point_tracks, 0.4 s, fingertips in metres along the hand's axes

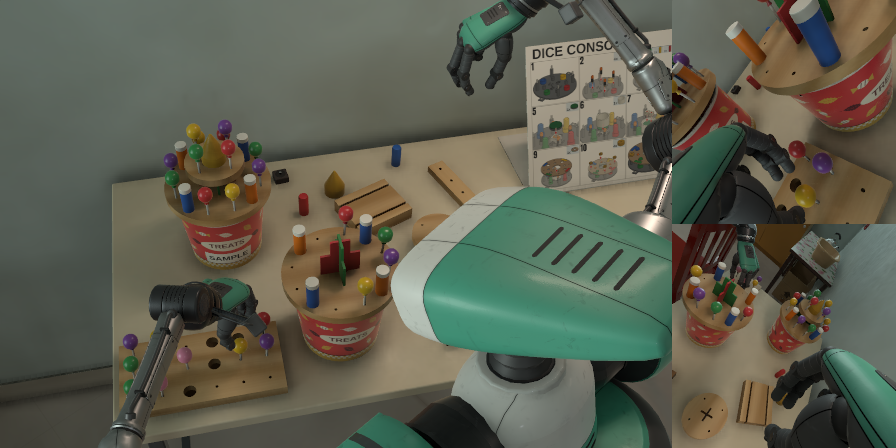R 234 -230 1264, 1 68 73, -98 16 -13, 22, tips 15 28 125, 24 65 126, 7 65 126, -10 40 66, -22 40 59. L -158 171 1238, 1 68 73, -34 69 -64, 33, tips 14 -23 124, 24 -70 125, 6 -71 125, -10 -40 66, -22 -40 59. Base. Camera 1126, 0 -68 -73
0: (487.7, 17.7, 1.176)
1: (490.3, 80.4, 1.267)
2: (465.7, 83.9, 1.261)
3 thumb: (0.015, 0.028, 0.125)
4 index: (0.024, 0.065, 0.126)
5 middle: (0.007, 0.065, 0.126)
6 ring: (-0.010, 0.040, 0.066)
7 little: (-0.022, 0.040, 0.059)
10: (228.3, 283.0, 1.150)
11: (229.2, 343.1, 1.221)
12: (243.2, 317.4, 1.254)
13 thumb: (0.014, -0.023, 0.124)
14 index: (0.024, -0.070, 0.125)
15 middle: (0.006, -0.071, 0.125)
16 ring: (-0.010, -0.040, 0.066)
17 little: (-0.022, -0.040, 0.059)
base: (0.000, 0.000, 0.000)

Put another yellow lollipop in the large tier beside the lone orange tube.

0: (487.8, 17.7, 1.176)
1: (490.5, 80.4, 1.267)
2: (465.9, 83.9, 1.261)
7 little: (-0.021, 0.040, 0.059)
10: (229.8, 292.8, 1.165)
11: (230.9, 351.0, 1.237)
12: (244.2, 325.4, 1.270)
13 thumb: (0.015, -0.023, 0.124)
15 middle: (0.006, -0.070, 0.125)
17 little: (-0.021, -0.040, 0.059)
